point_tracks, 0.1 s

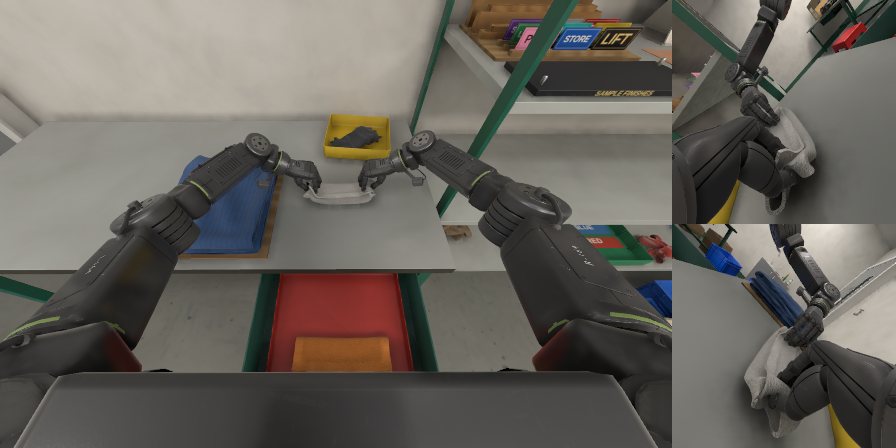R 92 -114 703, -27 49 83, -96 -14 -24, 8, tips 12 23 104, 18 45 106, 4 43 108, -10 39 103, -24 40 92. L -68 -107 698, 27 48 83, -96 14 23, 6, tips 12 -24 104, 18 -43 106, 2 -42 107, -11 -39 103, -23 -40 92. Base. Head 0 54. Camera 684, 0 -58 -82
0: (381.3, 159.0, 0.603)
1: (368.5, 187.4, 0.706)
2: (360.1, 185.8, 0.699)
3: (0.012, 0.023, 0.104)
4: (0.018, 0.045, 0.106)
5: (0.004, 0.043, 0.108)
6: (-0.010, 0.039, 0.103)
7: (-0.024, 0.040, 0.092)
10: (297.3, 161.2, 0.598)
11: (309.4, 189.3, 0.701)
12: (317.1, 187.8, 0.695)
13: (0.012, -0.024, 0.104)
14: (0.018, -0.043, 0.106)
15: (0.002, -0.042, 0.107)
16: (-0.011, -0.039, 0.103)
17: (-0.023, -0.040, 0.092)
base: (0.000, 0.000, 0.000)
head: (-0.002, 0.951)

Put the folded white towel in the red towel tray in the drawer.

0: (382.6, 155.3, 0.588)
1: (368.0, 184.8, 0.689)
2: (361.9, 183.6, 0.685)
3: (0.017, 0.060, 0.088)
4: (0.015, 0.020, 0.094)
5: (0.005, 0.029, 0.100)
6: (-0.009, 0.034, 0.100)
7: (-0.023, 0.040, 0.092)
10: (296.2, 157.7, 0.584)
11: (309.6, 186.8, 0.686)
12: (315.8, 185.6, 0.681)
13: (0.016, -0.057, 0.089)
14: (0.015, -0.021, 0.094)
15: (0.005, -0.028, 0.099)
16: (-0.010, -0.039, 0.102)
17: (-0.024, -0.040, 0.092)
